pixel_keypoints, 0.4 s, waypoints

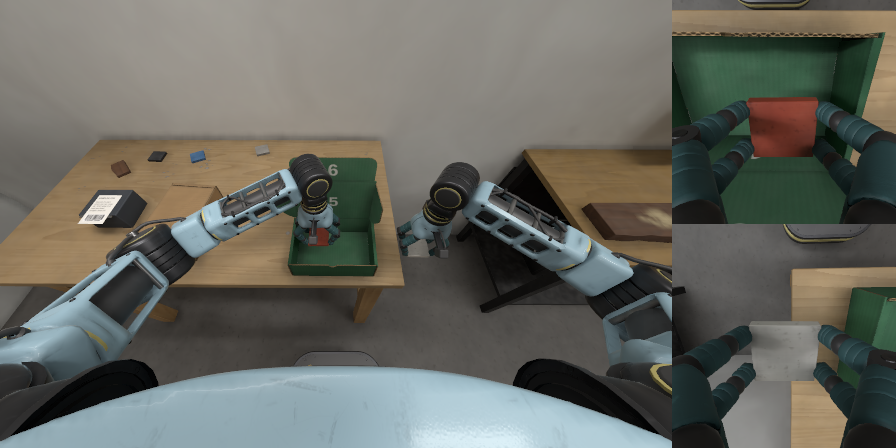R 214 57 587, 0 56 83, -100 -1 1, 50, tips 19 -32 130, 19 34 131, -19 33 131, -19 -33 131. L -49 31 619, 0 55 83, -100 -1 1, 50, tips 19 32 130, 19 -34 131, -19 -34 131, -19 32 131. Base. Head 0 56. Camera 1494, 0 -56 -83

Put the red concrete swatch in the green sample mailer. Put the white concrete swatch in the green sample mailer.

R592488506587528506567528505t500516497i500472492m500473492r500525494 L480491562474526552492526552t500484496i500526493m500526493r500475493 B500500500 E500499
